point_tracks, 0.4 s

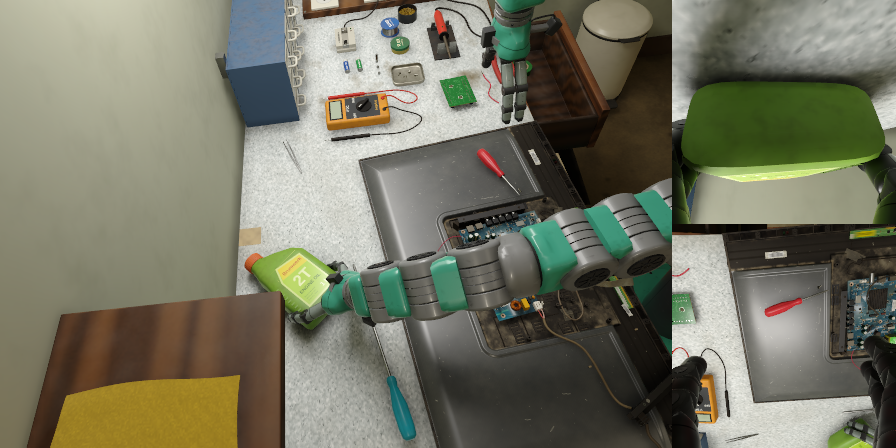R 302 -254 940, 12 54 83, 15 82 -56, 126, tips 0 -75 146, 12 74 147, -12 74 147. L -42 139 1006, -52 13 84, -61 64 -47, 110, tips 0 63 146, 12 -63 147, -12 -65 147. Camera 939, -12 -54 -83
0: (509.1, 30.0, 0.840)
1: (486.0, 60.6, 0.980)
2: (512.1, 113.3, 0.899)
3: (0.000, -0.075, 0.146)
4: (0.012, 0.074, 0.147)
5: (-0.012, 0.074, 0.147)
10: (346.2, 291.8, 0.905)
11: (292.6, 316.9, 0.976)
12: (333.6, 270.6, 1.037)
13: (0.000, 0.063, 0.146)
14: (0.012, -0.063, 0.147)
15: (-0.012, -0.065, 0.147)

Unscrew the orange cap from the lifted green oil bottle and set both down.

0: (498.6, 22.0, 0.829)
1: (495.2, 63.1, 0.956)
2: (485.9, 104.5, 0.888)
3: (0.000, -0.060, 0.145)
4: (0.012, 0.057, 0.146)
5: (-0.012, 0.057, 0.146)
10: (356.6, 284.0, 0.862)
11: (302.5, 310.0, 0.934)
12: (338.9, 266.9, 0.991)
13: (0.000, 0.026, 0.147)
14: (0.012, -0.031, 0.148)
15: (-0.012, -0.031, 0.149)
